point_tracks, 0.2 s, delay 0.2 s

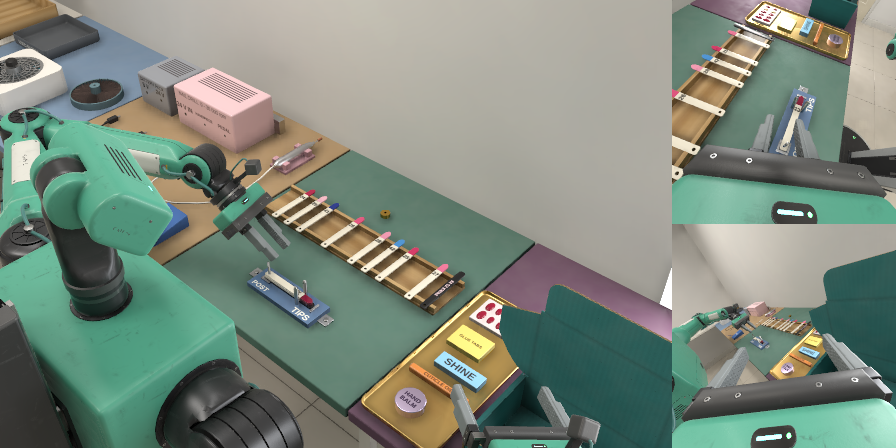R 213 221 967, -15 -51 85, 98 7 21, 110. L -112 46 1440, 66 74 10, -51 55 -67, 30. Base. Camera 1030, -3 -78 -63
0: (536.6, 469.9, 0.865)
1: (453.5, 395.3, 0.954)
2: (548.1, 397.5, 0.981)
10: (233.4, 200.1, 1.428)
11: (268.7, 254.6, 1.424)
12: (283.4, 239.7, 1.457)
base: (0.000, 0.000, 0.000)

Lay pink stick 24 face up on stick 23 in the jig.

0: (536.5, 469.9, 0.865)
1: (453.5, 395.3, 0.954)
2: (548.1, 397.4, 0.981)
10: (229.2, 193.8, 1.437)
11: (278.1, 234.9, 1.463)
12: (280.5, 218.8, 1.502)
